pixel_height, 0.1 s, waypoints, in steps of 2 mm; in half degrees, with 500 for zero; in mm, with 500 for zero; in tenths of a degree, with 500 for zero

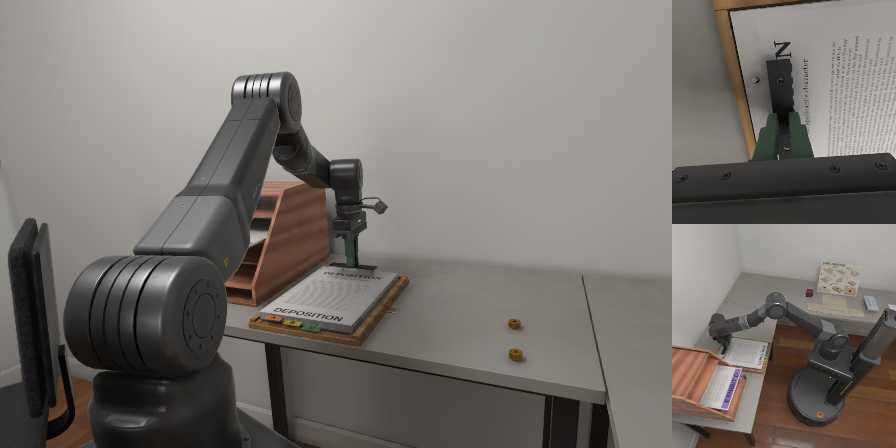R 21 356 1088, 0 100 0, -42 0 -91, 11. Base. Camera 1209, -1 23 97, 100 6 0

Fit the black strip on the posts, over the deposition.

R355259423500501500489 B500500500
